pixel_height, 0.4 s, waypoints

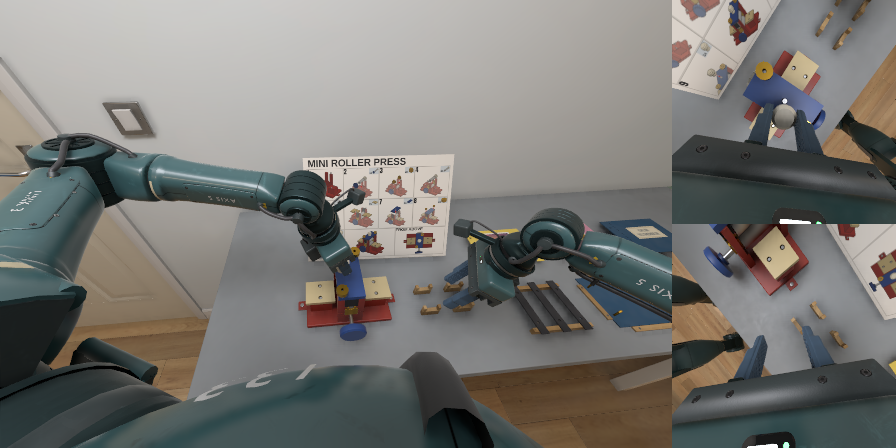R 236 445 265, -33 94 12, 34 0 94, 50. L 12 416 313, 28 95 15, 44 1 -90, 30. Base. Camera 598, 0 70 72, 100 0 0

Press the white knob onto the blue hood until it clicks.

R450289153500500500500 L341261181500501500471 B500500500
